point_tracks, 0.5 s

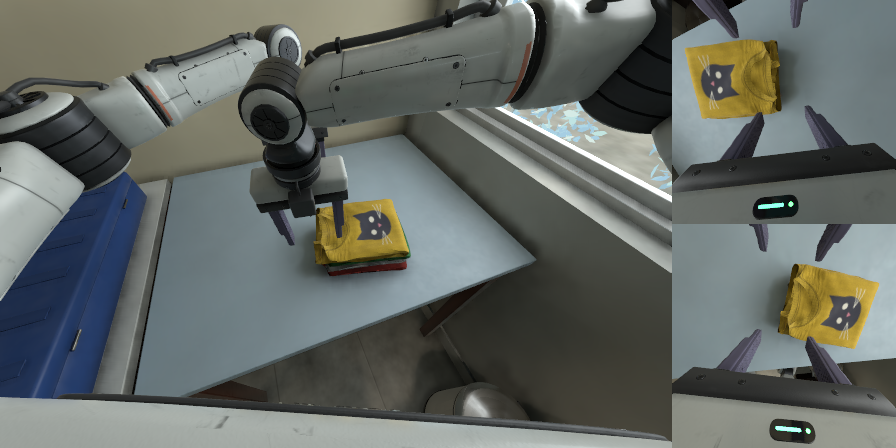R -42 19 439, 6 54 84, 99 -16 3, 83. L -71 -92 536, 9 72 69, -99 15 -3, 76. Base. Head 3 50. Camera 1315, 0 -64 -76
0: (302.4, 193.1, 0.338)
1: (287.6, 237.0, 0.438)
2: (339.5, 228.5, 0.441)
10: (294.7, 135.0, 0.454)
11: (285.1, 187.7, 0.535)
12: (325.1, 181.8, 0.538)
base: (0.000, 0.000, 0.000)
head: (0.053, 0.871)

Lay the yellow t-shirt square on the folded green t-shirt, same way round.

0: (264.9, 176.7, 0.296)
1: (246.8, 231.3, 0.395)
2: (326.6, 218.4, 0.399)
10: (255.9, 122.1, 0.411)
11: (241.6, 183.1, 0.491)
12: (305.9, 173.6, 0.496)
head: (0.053, 0.869)
